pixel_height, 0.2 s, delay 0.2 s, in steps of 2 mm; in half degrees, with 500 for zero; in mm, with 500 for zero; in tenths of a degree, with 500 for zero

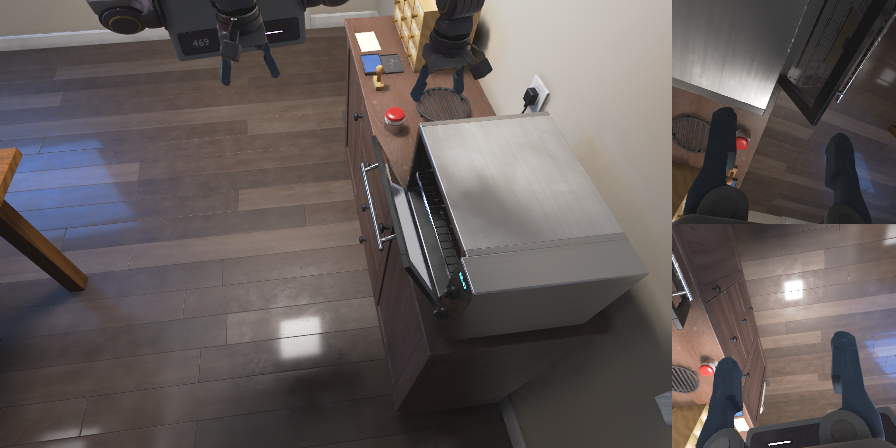R -155 449 639, 0 100 0, -97 0 -25, 72. L 193 503 660, 0 100 0, -97 0 -25, 72. Base. Camera 1712, 0 82 57, 100 0 0

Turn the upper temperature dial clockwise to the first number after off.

R249073632500500500500 L437090605500500500500 B607469604
